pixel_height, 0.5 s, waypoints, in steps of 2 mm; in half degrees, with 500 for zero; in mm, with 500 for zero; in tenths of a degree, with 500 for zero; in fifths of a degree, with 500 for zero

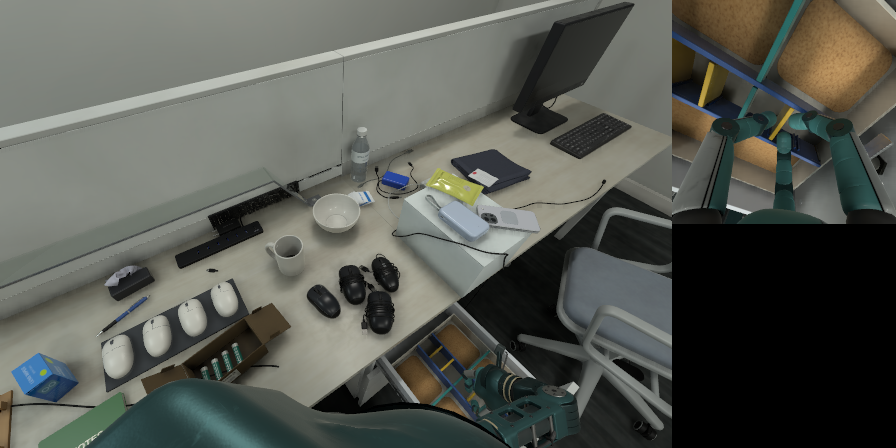R 373 877 155, -4 100 3, 59 4 -81, 19, tips 0 -19 153, 13 8 150, -16 9 152. Base. Head 41 49. Camera 1471, 0 76 65, 100 0 0

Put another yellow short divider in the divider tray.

R480392313500500500505t500501500i504502503m499501500
